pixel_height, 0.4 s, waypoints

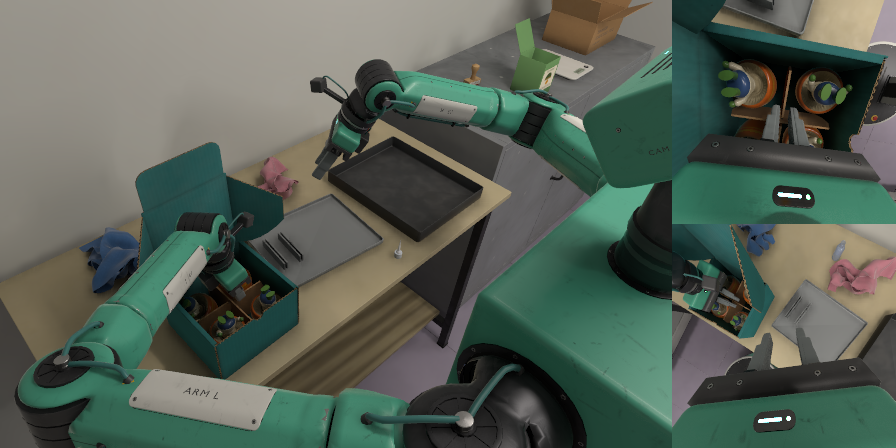R -5 597 823, -47 88 3, 11 3 99, 35. L -171 806 665, 17 97 19, 70 2 -71, 13. Base. Camera 906, 3 68 74, 100 -4 0

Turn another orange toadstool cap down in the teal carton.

R320165309 L226280139493505513511 B500500500
